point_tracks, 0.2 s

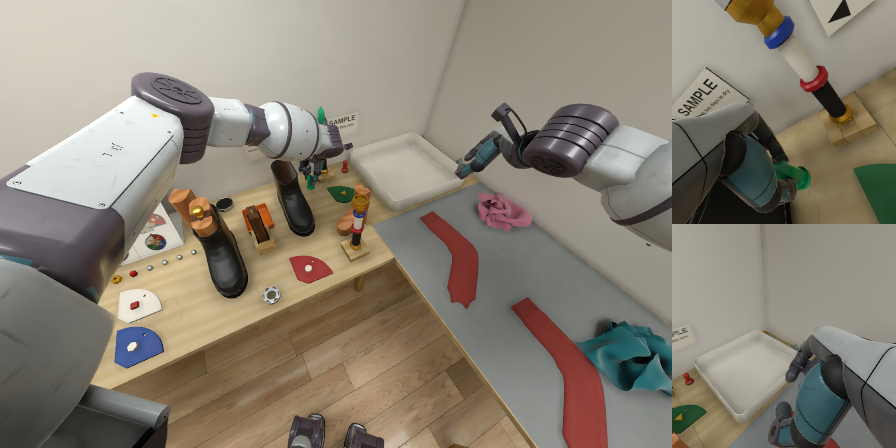R 330 -152 609, -37 28 88, 61 -64 46, 18, tips 24 31 133, 25 85 135, 9 55 93. L -110 -190 980, -14 69 71, 64 61 -47, 10, tips 22 -36 153, 24 -80 154, 8 -54 85. Base. Camera 1502, 0 -62 -78
0: (509.1, 136.3, 0.503)
1: (459.0, 168.4, 0.601)
2: (464.4, 160.6, 0.618)
3: (0.024, 0.031, 0.133)
4: (0.025, 0.085, 0.135)
5: (0.009, 0.055, 0.093)
10: (310.6, 151.5, 0.895)
11: (310.8, 179.4, 0.973)
12: (306.6, 175.7, 0.987)
13: (0.022, -0.036, 0.153)
14: (0.024, -0.080, 0.154)
15: (0.008, -0.054, 0.085)
base: (0.000, 0.000, 0.000)

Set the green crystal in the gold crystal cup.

0: (509.0, 136.6, 0.504)
1: (458.9, 168.7, 0.601)
2: (464.4, 160.9, 0.619)
5: (0.009, 0.054, 0.092)
10: (317.8, 145.6, 0.852)
11: (316.3, 174.7, 0.932)
12: (313.6, 172.0, 0.942)
13: (0.023, -0.047, 0.150)
14: (0.025, -0.069, 0.152)
15: (0.008, -0.054, 0.082)
